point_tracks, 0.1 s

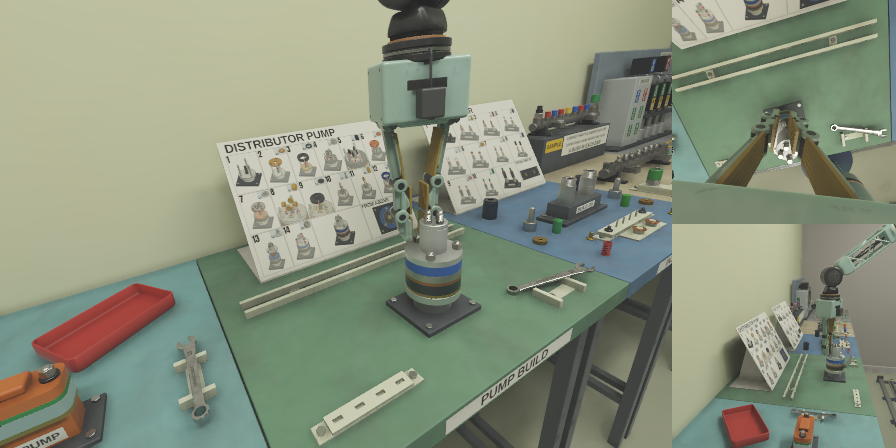R 129 1 528, 9 92 38, 99 -13 9, 18. Base. Camera 344, -9 -92 -37
0: (414.7, 149.2, 0.482)
1: (403.0, 225.0, 0.526)
2: (425.7, 221.8, 0.530)
base: (0.000, 0.000, 0.000)

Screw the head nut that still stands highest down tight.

0: (414.5, 149.2, 0.483)
1: (401.4, 225.1, 0.526)
2: (426.9, 221.6, 0.530)
